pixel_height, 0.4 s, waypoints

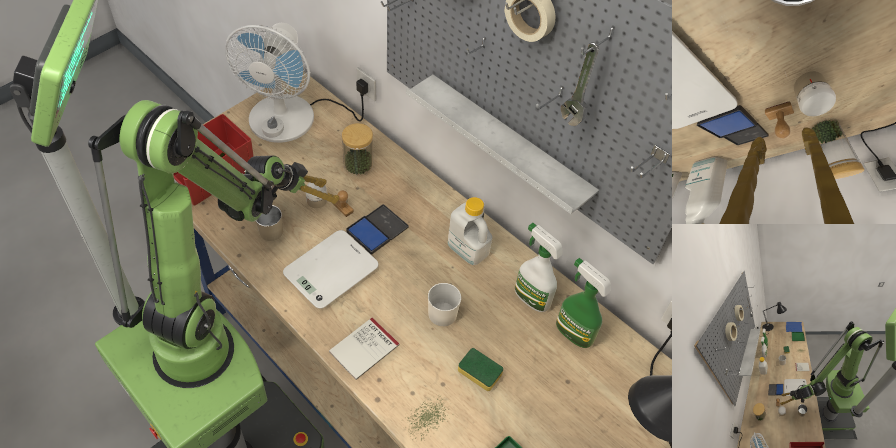R -105 1650 1390, 57 74 34, -51 0 86, 55. Camera 1760, -4 79 61, 100 5 0

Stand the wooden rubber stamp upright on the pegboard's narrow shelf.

R333192087
